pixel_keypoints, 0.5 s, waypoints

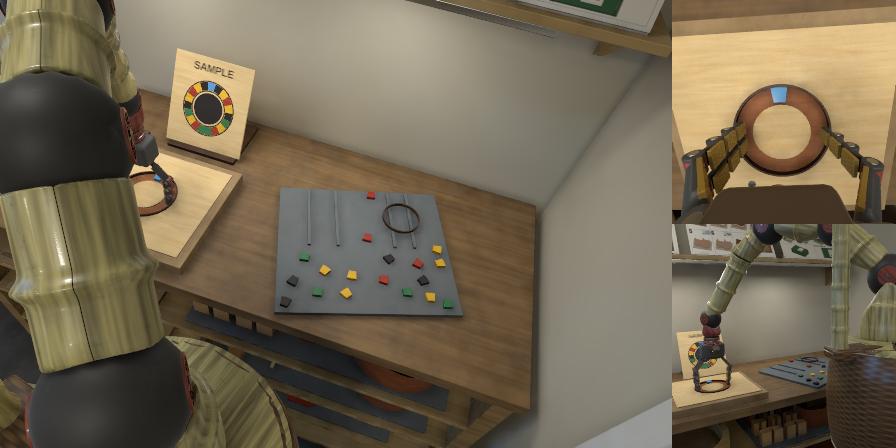R -458 -76 1103, -12 62 78, 94 32 -10, 114. Base. Camera 1768, 11 -63 -76

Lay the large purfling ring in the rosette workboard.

R300398500288440499334464500 B500500500
